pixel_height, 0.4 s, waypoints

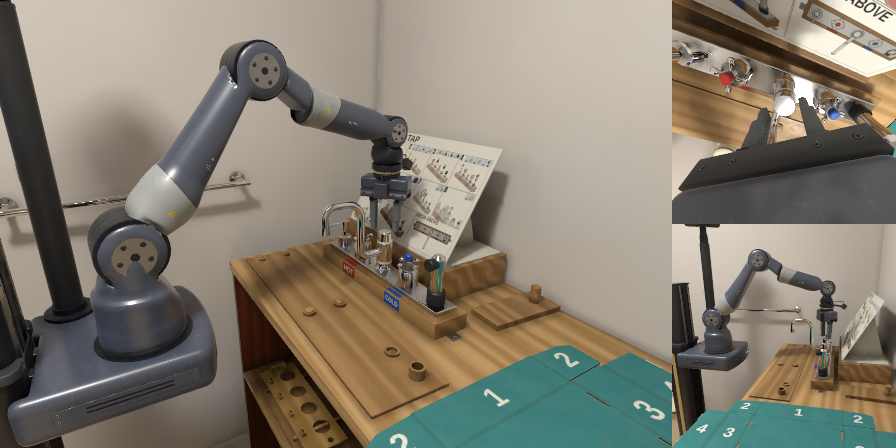R 116 342 950, 0 100 0, 91 0 -40, 42. Base. Camera 510, 0 34 94, 100 1 0

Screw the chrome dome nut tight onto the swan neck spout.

R378192258500457500500 B500500500
